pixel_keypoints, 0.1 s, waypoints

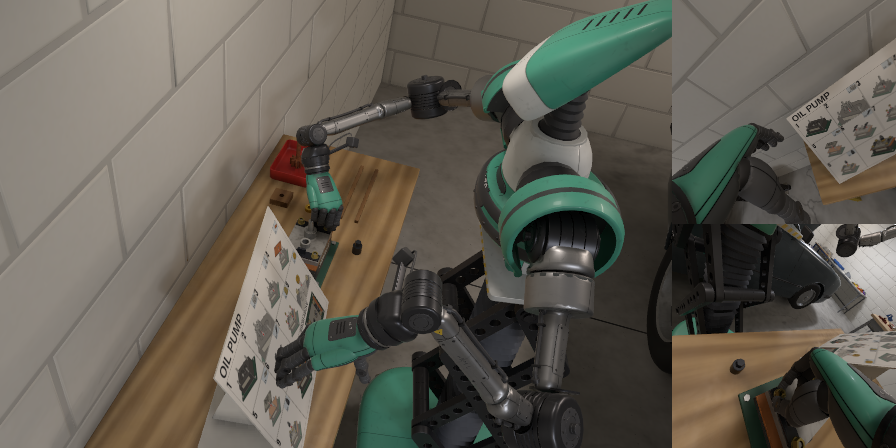R -20 3 1560, -10 74 67, 41 64 -64, 0, tips 16 35 124, 16 58 124, 7 43 66, -10 41 58, -21 40 53. L -16 215 943, -11 74 67, 99 14 0, 96, tips 15 12 123, 21 -106 124, 4 -106 125, -13 -107 122, -28 -104 102. Base. Camera 1132, 11 -74 -67

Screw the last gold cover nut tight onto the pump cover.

R496442500491497499490502501t502513495i502489496m500500499r500500500l500500499 L497639500527726500449709500 B500500500
